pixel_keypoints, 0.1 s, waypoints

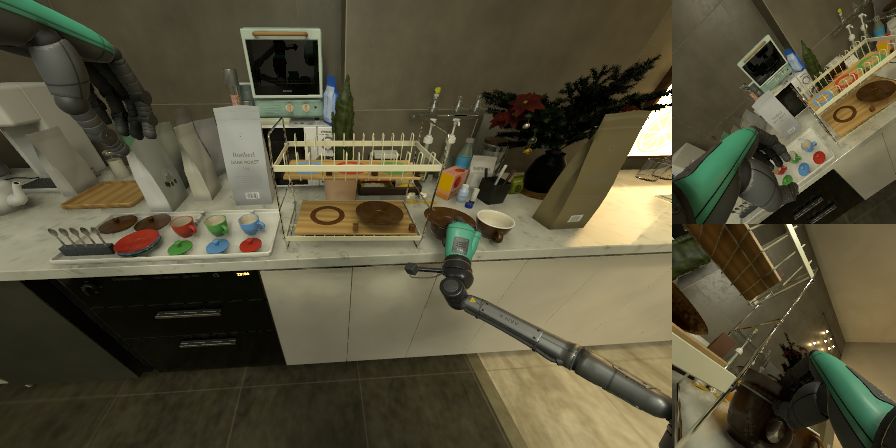R 337 9 655, 36 -23 90, 12 -95 -30, 0, tips 15 34 124, 24 49 125, 7 49 125, -10 42 59, -22 41 54. L -249 -107 272, -1 70 71, -1 71 -70, 30, tips 15 -24 125, 21 -69 125, 4 -69 125, -12 -70 122, -27 -72 109. Base. Head 0 30. Camera 471, 0 -81 -59

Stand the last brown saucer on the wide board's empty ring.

R618523493613503489614497491t502523491i496489495m498492496r500501498l500500499 L203156502280383495310353507t501500500i500500500m500500499r500501500l499500500 B500500500 E503504
